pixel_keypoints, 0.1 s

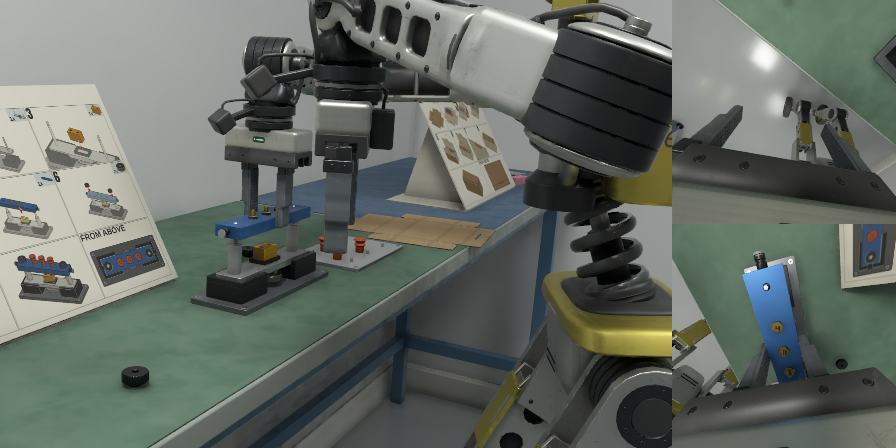R -96 -11 1063, -5 97 22, -89 -14 44, 40. L 5 1 748, -5 97 22, 8 -21 97, 110. Base. Camera 331, 5 -97 -22

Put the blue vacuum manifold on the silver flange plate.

R433358500445492502415484498 L511314500 B500500500
